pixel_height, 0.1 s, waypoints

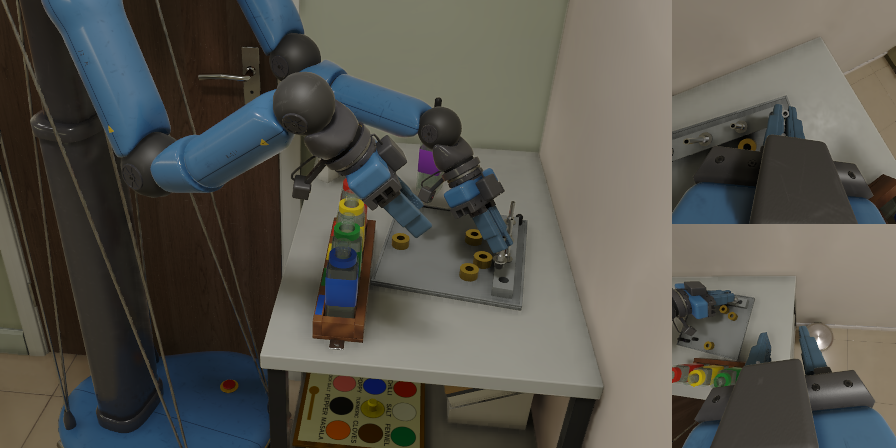R 117 516 828, 66 74 8, 12 0 -99, 42. L 299 698 1033, 49 74 -45, -68 0 -74, 7. Base. Camera 807, 1 54 84, 100 -2 0

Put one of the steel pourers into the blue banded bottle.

R413214291499500501500 L482231139500498500493 B500500500
